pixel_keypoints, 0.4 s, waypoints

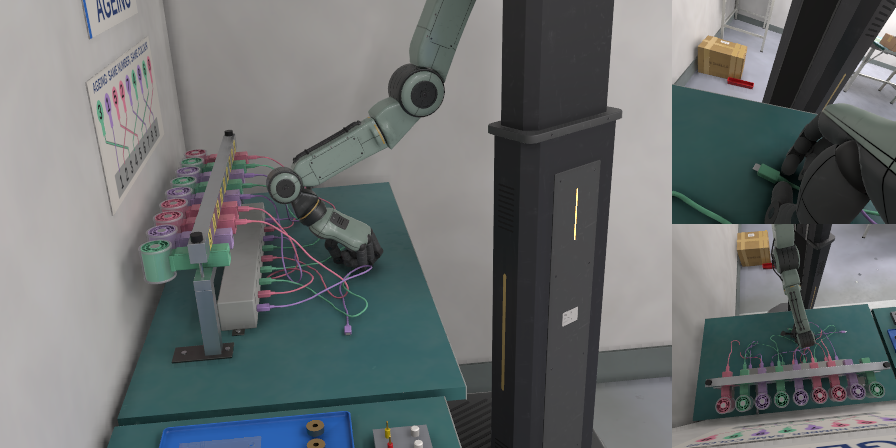R 47 95 1655, 15 79 60, 94 6 -32, 3, tips 23 41 128, 24 73 131, 8 53 90, -13 49 80. Base. Camera 713, -7 -92 -38

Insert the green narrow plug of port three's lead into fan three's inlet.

R512501500517562499524562501t499503500i501494500m500499500r500500499 B500500500
